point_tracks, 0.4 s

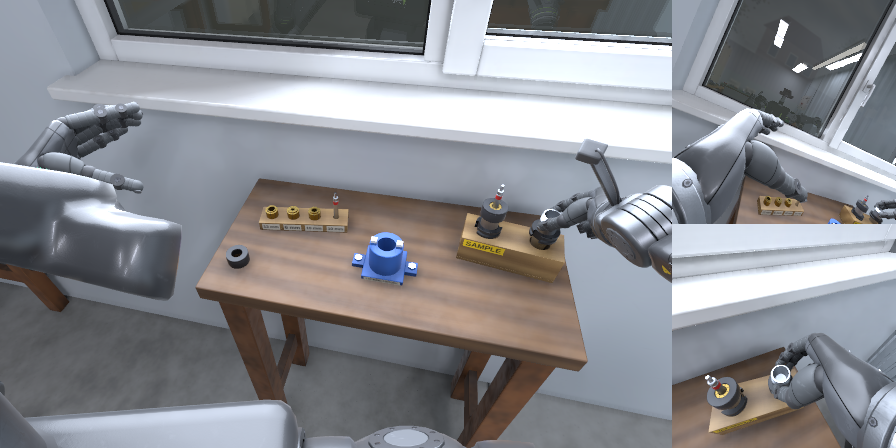R 359 -8 656, -33 24 91, 81 -43 40, 24, tips 14 27 124, 24 65 126, 6 66 125, -10 41 57, -22 41 52. L -274 -103 532, 94 -8 33, 19 93 -32, 96, tips 15 12 123, 21 -106 124, 4 -106 125, -13 -107 122, -28 -104 102. Camera 586, -2 -71 -71
0: (624.4, 196.3, 0.547)
1: (544.4, 224.0, 0.648)
2: (560.1, 212.7, 0.665)
3: (0.014, 0.027, 0.124)
4: (0.024, 0.065, 0.126)
5: (0.006, 0.066, 0.125)
6: (-0.010, 0.041, 0.057)
7: (-0.022, 0.041, 0.052)
10: (23.5, 147.7, 0.492)
11: (132.2, 184.7, 0.514)
12: (129.7, 110.0, 0.551)
13: (0.015, 0.012, 0.123)
14: (0.021, -0.106, 0.124)
15: (0.004, -0.106, 0.125)
16: (-0.013, -0.107, 0.122)
17: (-0.028, -0.104, 0.102)

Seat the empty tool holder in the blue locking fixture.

0: (616.7, 168.1, 0.492)
1: (536.8, 199.3, 0.600)
2: (550.1, 192.9, 0.610)
3: (0.018, 0.052, 0.116)
4: (0.022, 0.051, 0.122)
5: (0.006, 0.055, 0.121)
6: (-0.010, 0.042, 0.056)
7: (-0.021, 0.041, 0.052)
10: (23.1, 148.0, 0.492)
11: (131.9, 184.9, 0.513)
12: (129.3, 110.1, 0.551)
